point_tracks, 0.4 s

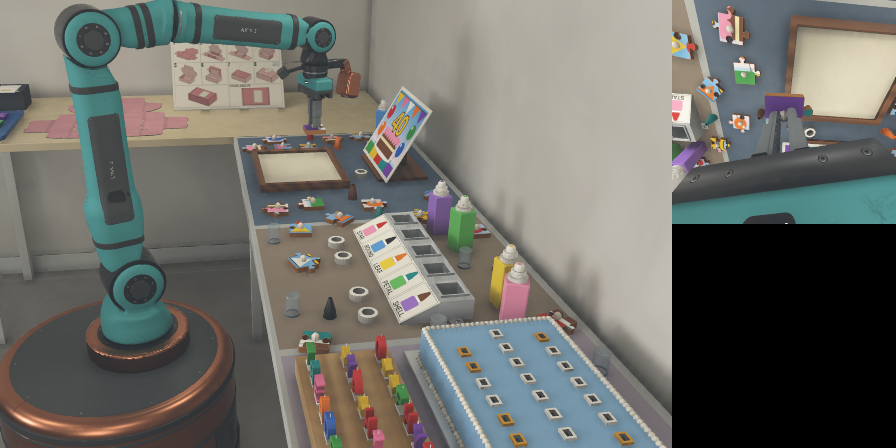R -56 -270 1829, -2 91 41, -47 -37 80, 12. Base. Camera 710, 2 -91 -41
0: (313.9, 75.3, 1.780)
1: (316.3, 122.2, 1.816)
2: (310.9, 119.2, 1.842)
base: (0.000, 0.000, 0.000)

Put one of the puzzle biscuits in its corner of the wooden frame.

0: (279.0, 86.3, 1.815)
1: (281.5, 132.0, 1.853)
2: (277.2, 129.0, 1.876)
